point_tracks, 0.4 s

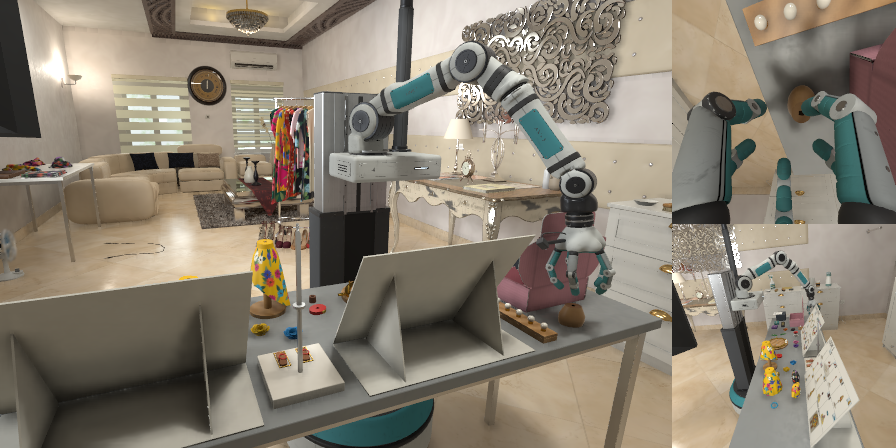R 609 150 962, 12 98 14, 73 -18 66, 73, tips 0 -44 146, 42 -14 147, 26 36 147, -26 36 147, -42 -14 146. Base. Camera 493, 1 -97 -24
0: (578.7, 236.1, 0.946)
1: (574.1, 288.9, 0.932)
2: (586.0, 278.4, 0.992)
3: (0.000, -0.044, 0.146)
4: (0.042, -0.014, 0.147)
5: (0.026, 0.036, 0.147)
6: (-0.026, 0.036, 0.147)
7: (-0.042, -0.014, 0.146)
base: (0.000, 0.000, 0.000)

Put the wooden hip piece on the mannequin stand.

0: (581.5, 247.9, 0.959)
1: (567.7, 298.0, 0.958)
2: (580.2, 288.2, 1.018)
3: (0.000, -0.043, 0.146)
6: (-0.025, 0.035, 0.147)
7: (-0.041, -0.013, 0.146)
